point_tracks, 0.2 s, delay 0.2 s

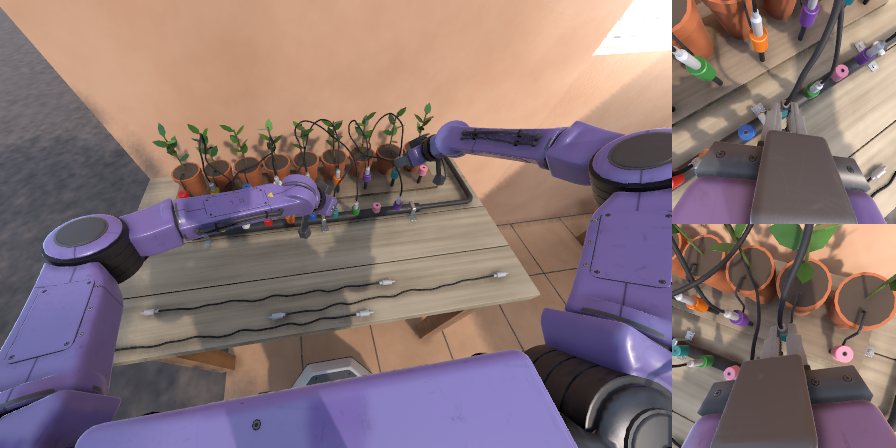R 210 -202 782, -39 2 92, 80 -48 34, 12. L -11 -62 723, 35 0 94, 84 45 -31, 12. Base. Camera 658, 0 -57 -82
0: (427.3, 149.7, 0.671)
1: (396.4, 162.6, 0.776)
2: (403.4, 158.7, 0.787)
10: (314.1, 198.6, 0.610)
11: (335.8, 204.6, 0.718)
12: (326.9, 200.1, 0.728)
base: (0.000, 0.000, 0.000)

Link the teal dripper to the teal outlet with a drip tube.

0: (427.0, 152.1, 0.676)
1: (397.6, 163.9, 0.783)
2: (402.0, 161.4, 0.790)
10: (313.9, 200.3, 0.615)
11: (334.0, 205.2, 0.724)
12: (328.5, 202.4, 0.731)
